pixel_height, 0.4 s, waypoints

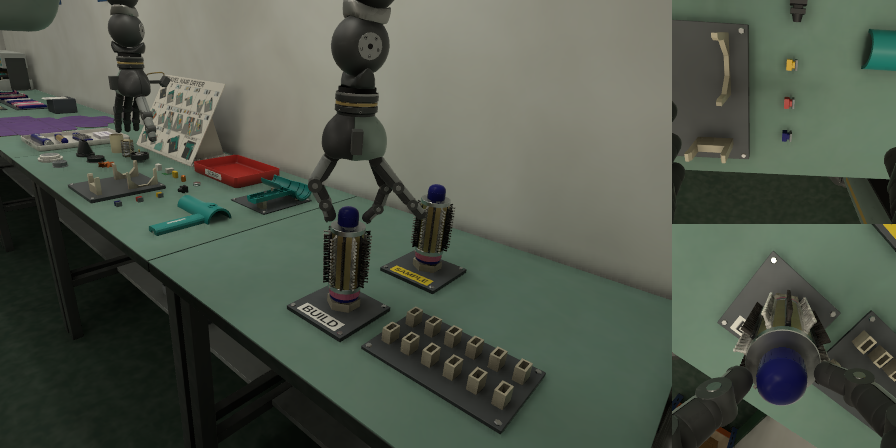R 31 233 623, -1 100 0, 100 1 3, 39, tips 0 -30 145, 23 101 131, 0 27 146, -23 103 129. L -489 221 1118, 0 100 0, 71 0 -70, 126, tips 0 76 145, 23 -74 147, 0 -74 147, -23 -74 147. Base. Camera 404, 2 38 93, 100 -4 0

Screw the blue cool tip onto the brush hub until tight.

R349211170500502500490t500506500i500502498m500495500r500500500 L138129182500500500500 B500500500
